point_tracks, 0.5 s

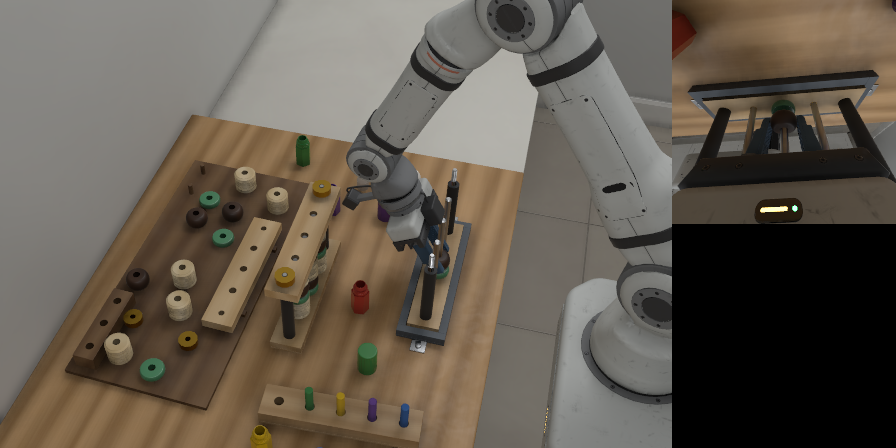R 163 52 1365, 47 70 54, 27 -69 67, 36. Base. Camera 1082, -1 -69 -72
0: (404.9, 202.0, 1.301)
1: (433.8, 268.1, 1.346)
2: (440.3, 243.1, 1.384)
base: (0.000, 0.000, 0.000)

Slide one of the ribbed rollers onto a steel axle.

0: (404.7, 204.5, 1.305)
1: (432.7, 273.8, 1.345)
2: (440.9, 242.0, 1.393)
